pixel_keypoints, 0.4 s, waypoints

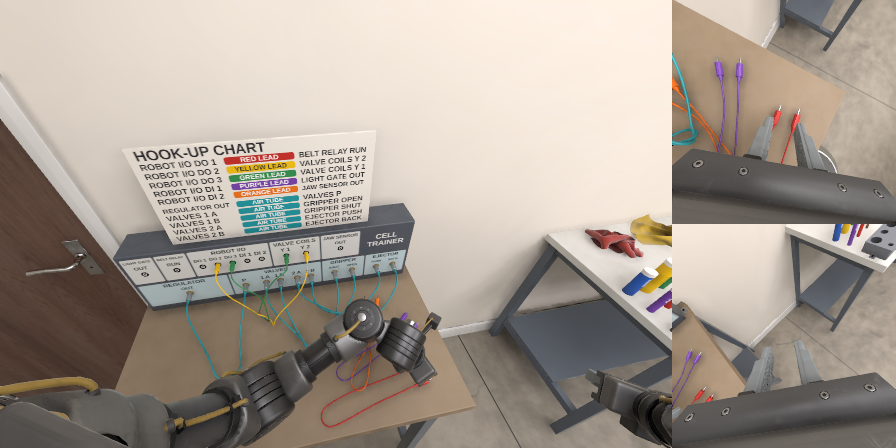R 506 295 508, 29 16 94, 91 27 -32, 30. L 200 336 662, 38 54 75, 44 61 -66, 30. Base. Head 16 40. Camera 1627, 0 -77 -64

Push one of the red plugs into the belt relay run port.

R819779501 L583702521594738505583708509 B500500500 E499500
